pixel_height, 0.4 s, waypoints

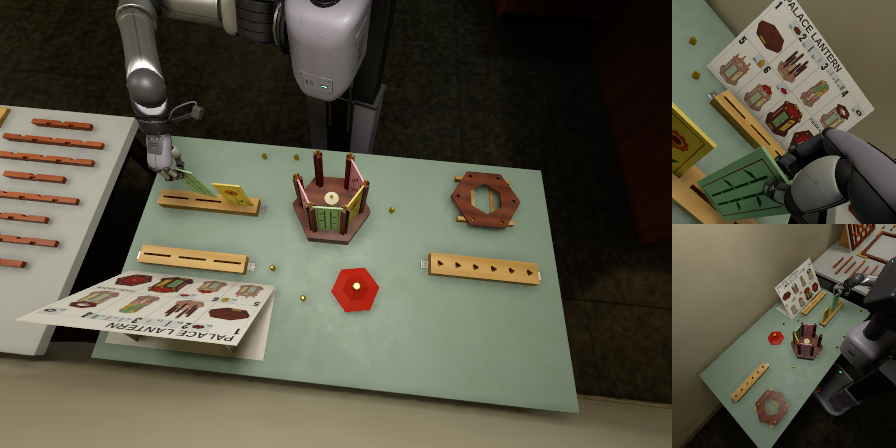R -377 659 386, 1 100 4, -16 4 -99, 0, tips 13 31 104, 19 44 105, 5 42 105, -8 33 49. Base. Camera 865, 1 93 36, 100 -1 0

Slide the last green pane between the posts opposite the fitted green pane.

R154143323496531502501t501509497i500497499m499495497r500501498 B500500500
